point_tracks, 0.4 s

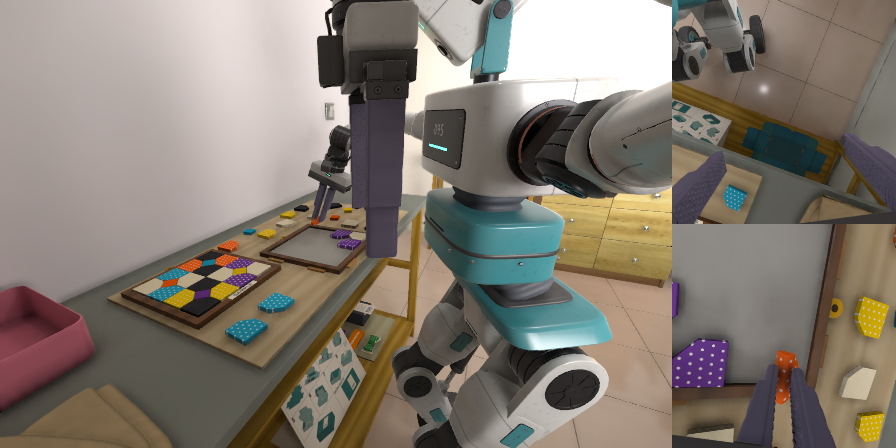R -55 -26 966, -29 83 48, -84 -46 29, 14. L 35 -9 308, 3 94 35, 3 34 -94, 128. Base. Camera 1180, -4 -94 -34
0: (328.2, 181.7, 0.908)
1: (322.3, 217.5, 0.961)
2: (313.6, 212.7, 0.971)
10: (369.1, 86.0, 0.266)
11: (381.4, 243.4, 0.238)
12: (360.5, 195.4, 0.377)
base: (0.000, 0.000, 0.000)

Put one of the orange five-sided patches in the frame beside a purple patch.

0: (329.1, 186.2, 0.911)
1: (323.0, 221.4, 0.964)
2: (314.8, 216.9, 0.974)
10: (369.1, 86.3, 0.266)
11: (381.3, 243.7, 0.238)
12: (360.5, 195.6, 0.377)
